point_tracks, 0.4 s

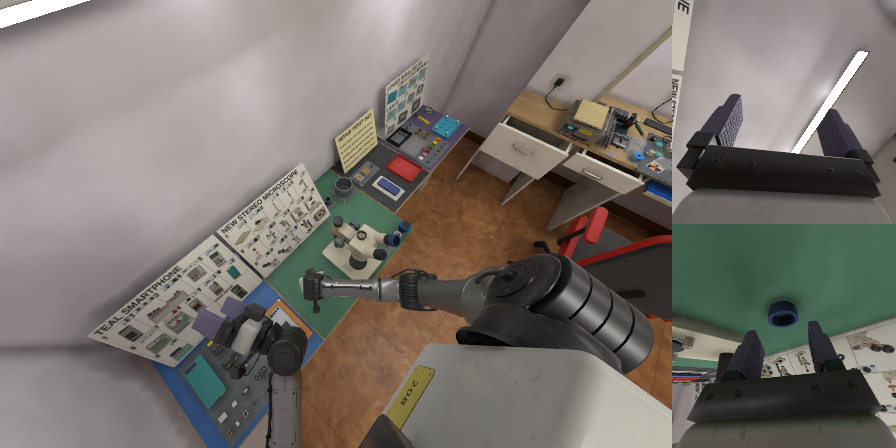R -97 218 915, -14 5 99, -95 29 -15, 56. L -255 189 480, -90 -43 5, -1 -9 -100, 94. Base. Camera 971, 0 -46 -89
0: (312.4, 282.6, 0.796)
1: (320.2, 273.4, 0.920)
2: (302.4, 279.4, 0.910)
10: (265.5, 337.0, 0.474)
11: (199.9, 320.4, 0.424)
12: (228.7, 304.3, 0.537)
base: (0.000, 0.000, 0.000)

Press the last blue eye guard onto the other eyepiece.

0: (312.3, 282.1, 0.801)
1: (320.1, 273.2, 0.925)
2: (302.4, 279.1, 0.914)
10: (265.6, 337.2, 0.474)
11: (199.9, 320.5, 0.424)
12: (228.7, 304.4, 0.537)
